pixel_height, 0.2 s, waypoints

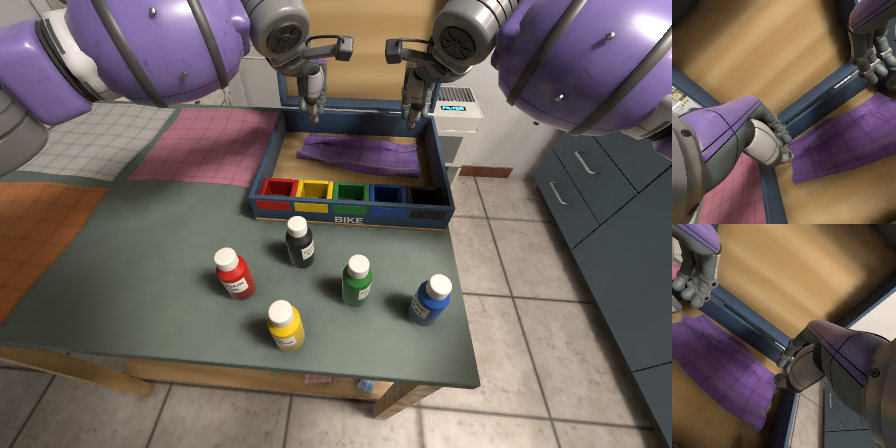R 133 287 469, 0 100 7, 2 -7 100, 10, tips 15 34 124, 21 59 126, 4 60 125, -13 60 121. L -37 286 484, 1 100 7, -15 7 -99, 11, tips 15 -34 125, 21 -60 126, 4 -60 125, -12 -60 122. Base. Head 5 52. Camera 393, 0 79 62, 100 0 0

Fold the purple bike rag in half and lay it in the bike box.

R408122094500500500501t501499500i500500500m500500500r500500500 L314116095501500500501t500500499i500501500m500500500r500500500 B500500500 E501500
